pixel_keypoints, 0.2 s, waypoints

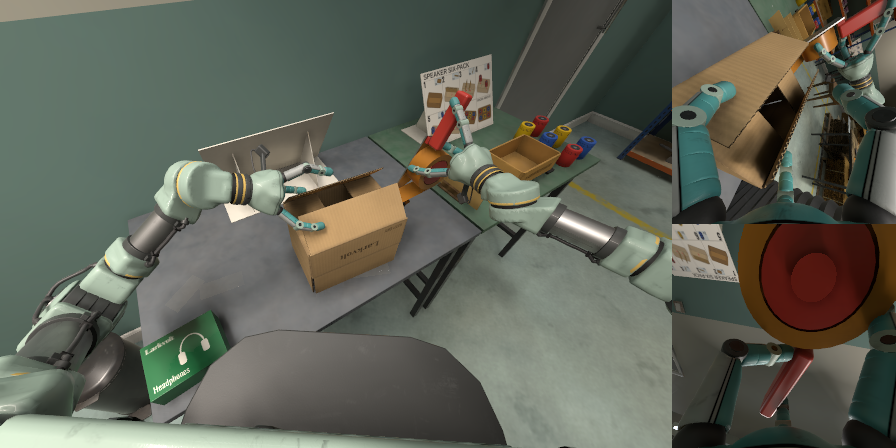R 266 -200 657, -28 -67 69, -88 -11 -45, 118, tips 0 4 131, 81 45 141, -91 50 134. L -48 -61 593, 81 3 58, 43 -71 -57, 119, tips 0 67 146, 60 -32 147, -60 -31 146. Base. Head 3 50. Camera 686, 0 -64 -77

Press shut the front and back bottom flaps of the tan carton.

R630426518620397518580377514t500515484i498489503m504490505 L429468546490440548468503535t500500500i498498500m502497500 B500500500
